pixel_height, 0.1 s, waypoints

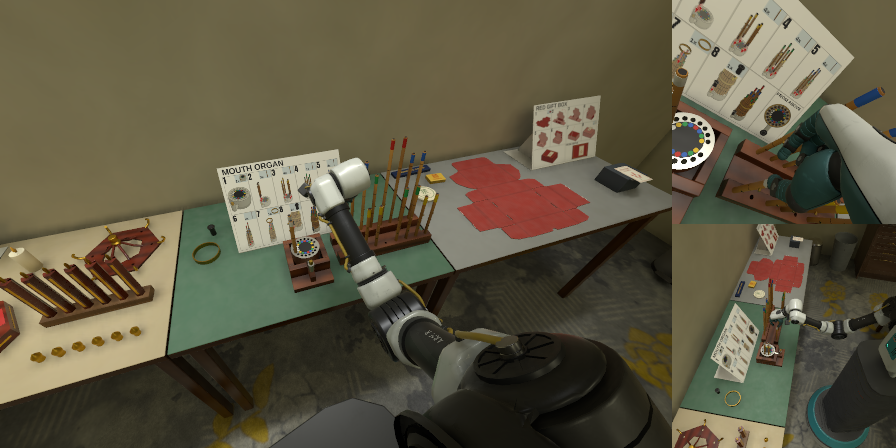R 4 537 595, 4 100 1, -21 0 98, 9, tips 15 30 124, 15 64 126, 6 43 74, -10 40 66, -22 39 59. Base. Head -32 44. Camera 762, 0 70 72, 100 0 0

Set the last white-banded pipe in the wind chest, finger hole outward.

R345217209498484505499t500500500i499500500m500500500r500499499l501499500 B499501500 E500497
